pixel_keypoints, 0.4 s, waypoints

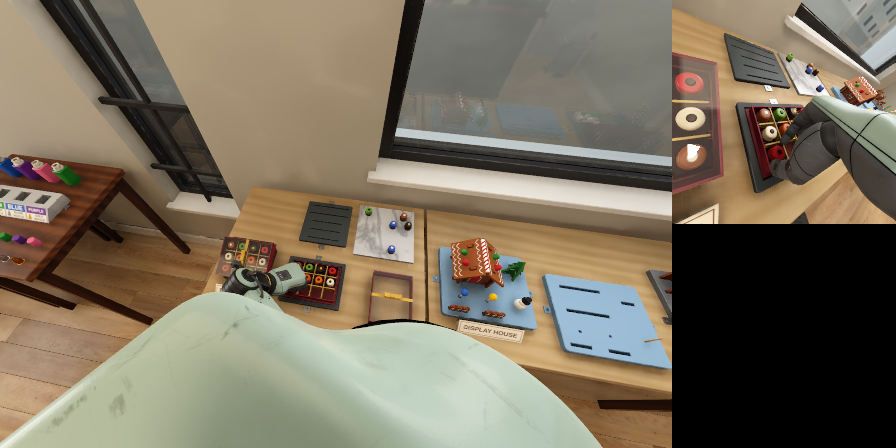R -150 210 901, 0 55 83, 82 -48 32, 17, tips 20 30 148, 20 81 150, 9 51 86, -13 48 77. Base. Head 44 56. Camera 915, 0 -56 -83

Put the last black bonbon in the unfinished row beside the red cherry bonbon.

R450564481453589485459583482t500500500i500500500m499501504r500500501 B500500500 E499500
